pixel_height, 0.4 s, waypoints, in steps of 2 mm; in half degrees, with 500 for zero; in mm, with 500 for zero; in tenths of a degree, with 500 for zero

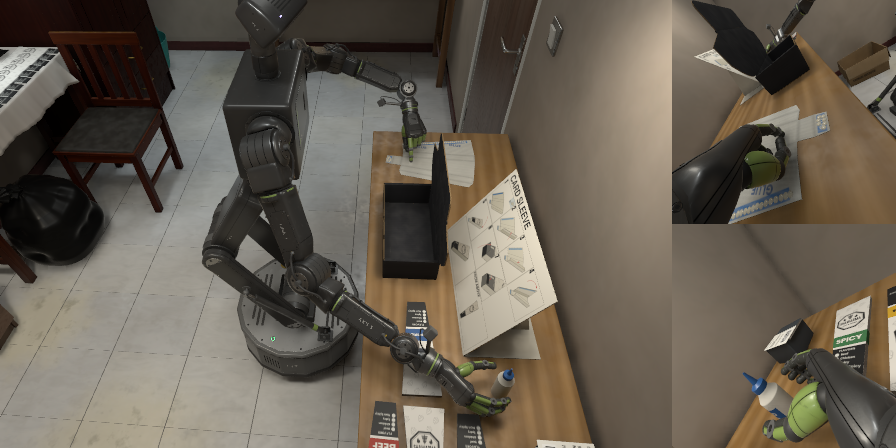R 334 1037 437, 97 20 12, 12 0 -99, 68, tips 15 5 125, 21 88 126, 4 88 126, -13 89 122, -28 90 109. L 238 1103 1367, 3 99 -15, -19 16 97, 0, tips 33 -78 95, 29 -112 121, 5 -40 64, -10 -38 59, -22 -38 54. Base. Camera 1901, -3 74 67, 100 3 0

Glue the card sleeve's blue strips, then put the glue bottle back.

R480373459496500503499t500501500i500501500m500500500r500501501l500501500 L408145398502513501500t500500500i499510503m500500500r500500500l500500500 B500500500
